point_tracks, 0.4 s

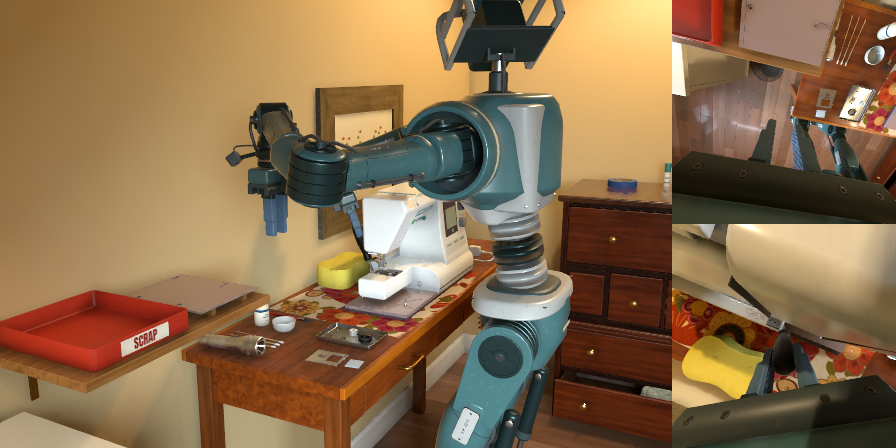R 65 22 1960, 34 92 18, 9 16 -98, 25. L -115 8 1324, 1 98 21, 51 -19 84, 23. Base. Camera 1382, -2 -98 -21
0: (343.3, 191.6, 1.938)
1: (356.6, 229.2, 1.982)
2: (358.6, 232.0, 1.937)
10: (273.4, 165.3, 1.299)
11: (281.8, 224.8, 1.343)
12: (268.8, 229.1, 1.306)
base: (0.000, 0.000, 0.000)

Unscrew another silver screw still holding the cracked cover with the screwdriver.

0: (343.5, 192.3, 1.939)
1: (354.8, 231.8, 1.967)
2: (360.5, 230.6, 1.955)
10: (273.6, 165.2, 1.299)
11: (281.9, 224.8, 1.343)
12: (269.0, 229.1, 1.306)
